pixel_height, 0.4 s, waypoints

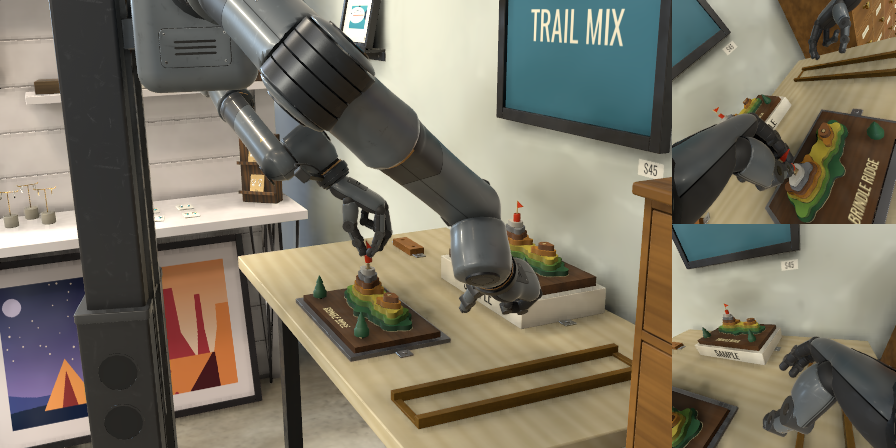R 222 446 1129, -24 74 63, 94 0 35, 64, tips 17 6 124, 27 87 125, 6 87 125, -13 41 66. L 42 439 1393, 0 100 -3, -99 0 15, 0, tips 17 -42 122, 24 -55 124, 6 -57 125, -14 -43 56. Base. Camera 566, -1 27 96, 100 3 0

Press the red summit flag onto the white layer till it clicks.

R489300120500500500499t500500500i500500500m500500500r500500500 L365249125500500500500t501490497i499505497m500508496r500500500 B500500500
